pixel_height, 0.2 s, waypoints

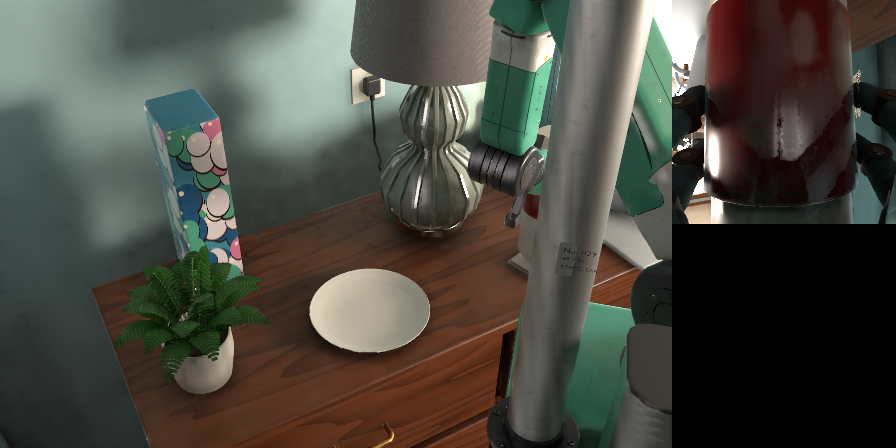R 324 659 997, 50 53 69, -81 0 59, 84, tips 19 -52 148, 18 47 147, -18 46 148, -18 -51 147. Camera 854, -3 60 80, 100 4 0

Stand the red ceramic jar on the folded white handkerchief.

R570171196501513499485t500524499i500461493m500462493r500543493
